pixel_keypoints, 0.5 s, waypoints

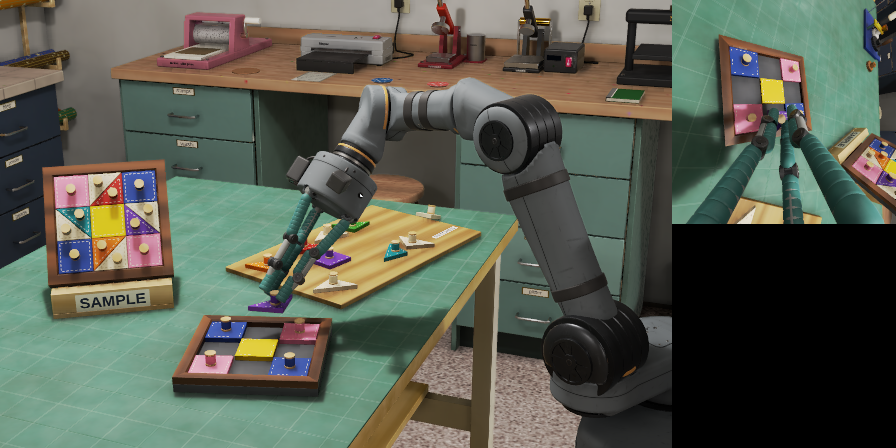R -85 89 1398, -52 84 -16, -57 -48 -67, 16. Camera 641, -2 -94 -34

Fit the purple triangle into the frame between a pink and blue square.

R472498496436614487428605493
